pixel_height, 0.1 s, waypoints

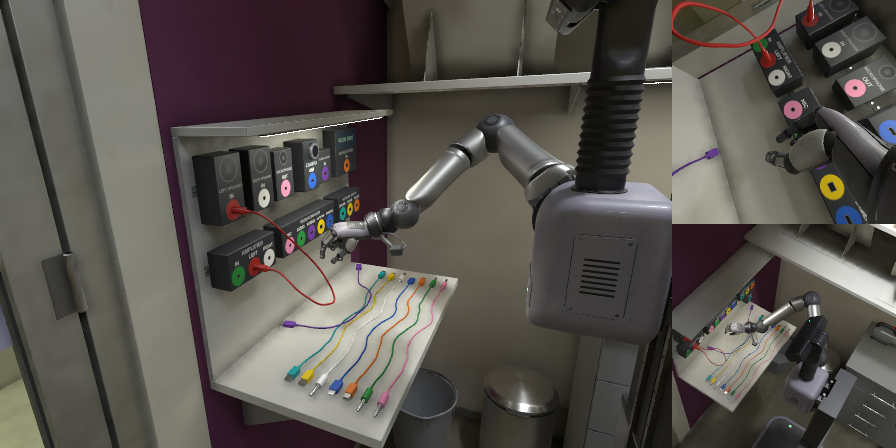R -30 355 886, -54 83 14, -84 -52 -16, 8, tips 12 25 105, 13 54 105, 6 36 62, -8 34 56. Base. Camera 534, -1 30 96, 100 4 0

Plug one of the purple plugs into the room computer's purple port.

R325264162478525504501t500500500i500501501m500500500r500500498 B500500500
